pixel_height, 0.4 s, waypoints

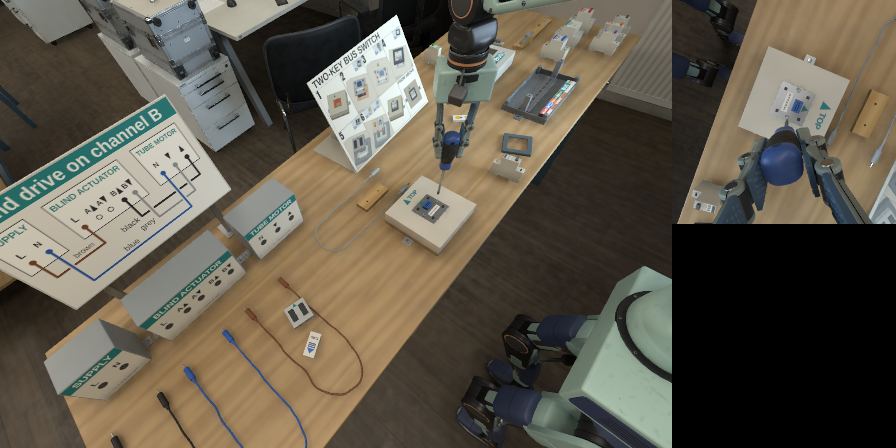R 190 502 517, 0 100 -9, -100 1 10, 31. Base. Camera 743, -10 83 55, 99 12 0

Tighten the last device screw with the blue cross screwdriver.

R446157210499513500495 B500500500
